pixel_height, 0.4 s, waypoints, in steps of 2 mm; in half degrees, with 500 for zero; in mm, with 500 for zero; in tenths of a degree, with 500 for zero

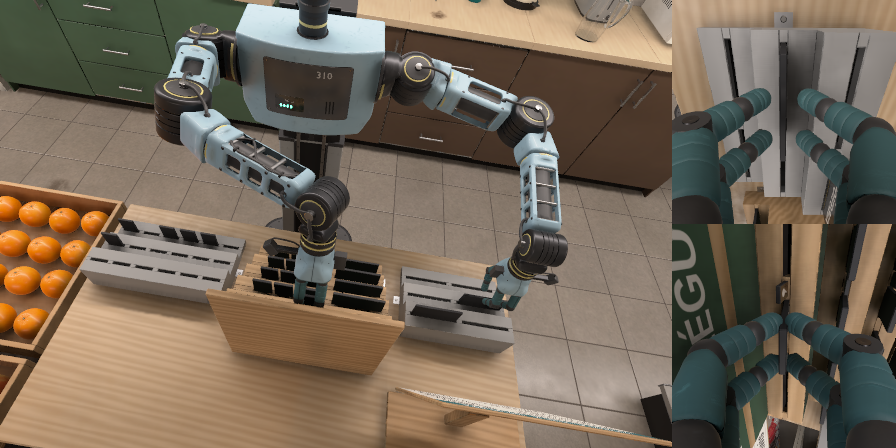R 12 669 293, -4 95 -30, 12 30 95, 0, tips 19 -8 130, 19 8 130, -19 7 131, -19 -9 131. L 459 812 381, 0 100 0, -14 0 -99, 18, tips 19 17 131, 19 -17 131, -19 -17 131, -19 18 131. Base. Camera 1754, 7 82 57, 100 -9 0

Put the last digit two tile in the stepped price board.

R308302539478500503499t500510495i500482491m500480489r500519489 L492294471500500500501t500501500i500500500m500500500r500501500 B500500500
